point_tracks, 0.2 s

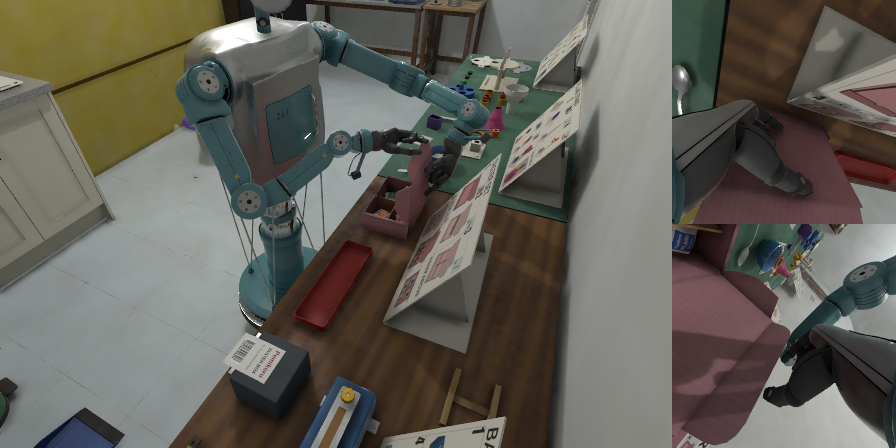R 229 -211 1048, 89 27 -36, 45 -59 67, 30, tips 15 16 124, 15 78 125, 6 43 74. L 266 -124 1115, -77 60 -22, -19 -55 -81, 61, tips 15 5 124, 16 -99 125, 7 -43 74. Base. Camera 772, -2 -76 -65
0: (378.1, 136.6, 1.091)
1: (416.6, 149.4, 1.031)
2: (422.2, 140.9, 1.065)
3: (0.015, 0.016, 0.124)
4: (0.015, 0.078, 0.125)
5: (0.006, 0.043, 0.074)
10: (456.0, 156.7, 1.142)
11: (427.0, 170.8, 1.082)
12: (427.0, 188.9, 1.149)
13: (0.015, 0.005, 0.124)
14: (0.016, -0.099, 0.125)
15: (0.007, -0.043, 0.074)
base: (0.000, 0.000, 0.000)

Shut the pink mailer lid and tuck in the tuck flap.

0: (376.3, 138.9, 1.098)
1: (414.5, 151.7, 1.038)
2: (420.1, 143.2, 1.071)
3: (0.015, 0.015, 0.125)
5: (0.006, 0.044, 0.074)
10: (455.5, 156.6, 1.143)
11: (426.5, 170.7, 1.083)
12: (426.6, 188.8, 1.149)
13: (0.015, 0.006, 0.124)
